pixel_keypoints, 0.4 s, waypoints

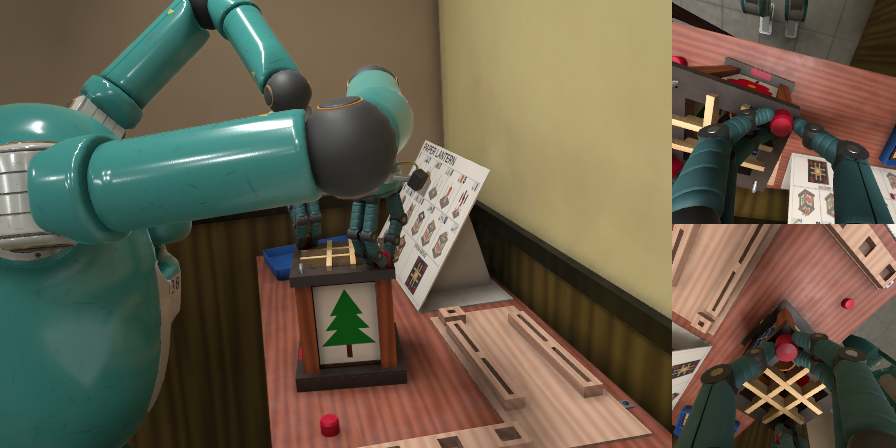R 69 42 931, 8 96 28, -64 26 -72, 16, tips 0 -16 146, 12 17 147, -12 17 146. L -54 20 1050, 9 96 28, -31 -24 92, 18, tips 0 18 146, 12 -18 146, -12 -17 147. Base. Camera 506, -9 -96 -27

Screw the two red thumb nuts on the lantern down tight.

R541421499551537492541542508t500525486i500480491m500479491 L459411500467514493468519508t500479490i500516495m500515494 B500500500
